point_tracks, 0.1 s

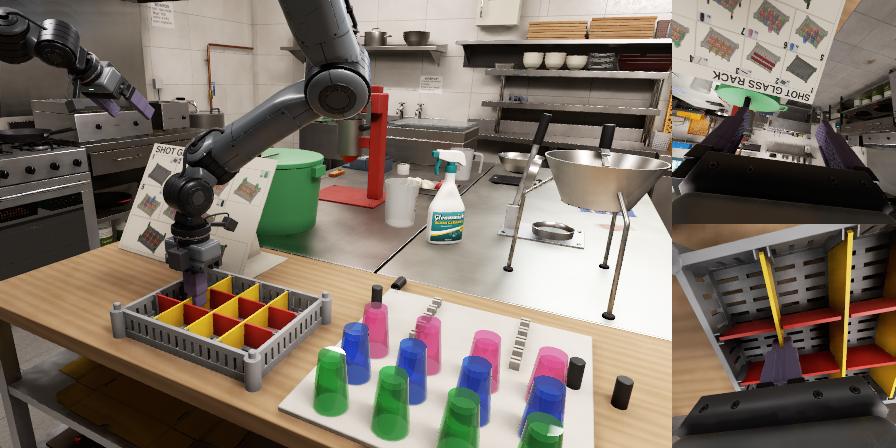R -267 145 881, -2 95 31, 89 16 -43, 3. L -477 -263 1066, 28 40 87, -92 -14 36, 94. Base. Camera 1307, 3 -95 -31
0: (191.1, 239.7, 0.844)
1: (191.3, 297.1, 0.886)
2: (200.3, 299.9, 0.876)
10: (90.9, 74.5, 0.962)
11: (110.9, 108.6, 1.087)
12: (148.4, 111.0, 1.046)
base: (0.000, 0.000, 0.000)

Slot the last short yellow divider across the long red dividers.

0: (191.7, 240.5, 0.846)
1: (188.1, 297.0, 0.890)
2: (203.8, 301.8, 0.873)
10: (90.8, 74.3, 0.961)
11: (110.8, 108.5, 1.087)
12: (148.3, 110.9, 1.046)
